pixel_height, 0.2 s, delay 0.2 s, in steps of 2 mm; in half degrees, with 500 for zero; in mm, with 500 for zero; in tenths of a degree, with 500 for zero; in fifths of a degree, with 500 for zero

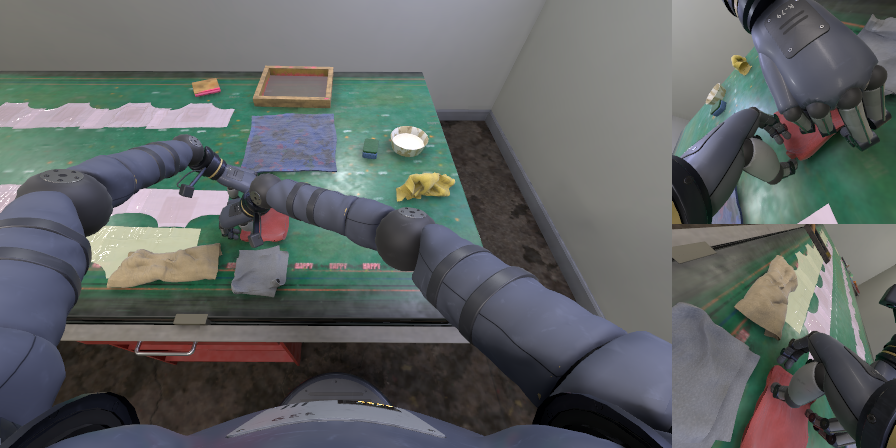R -249 623 403, -1 99 17, -100 -1 0, 31, tips 15 24 124, 24 70 125, 6 70 125, -10 40 64, -21 39 59. L -244 623 503, 2 100 5, -100 2 3, 32, tips 15 -23 124, 24 -70 125, 6 -70 125, -10 -41 63, -22 -40 58. Base. Head 0 55. Camera 1499, 0 82 57, 100 0 0

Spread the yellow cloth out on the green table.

R243233438t500500501i500500501m500500500r500500501l501500499 L251204438500500500501t500500500i500500500m500500500r500501502l501501502 B500500500
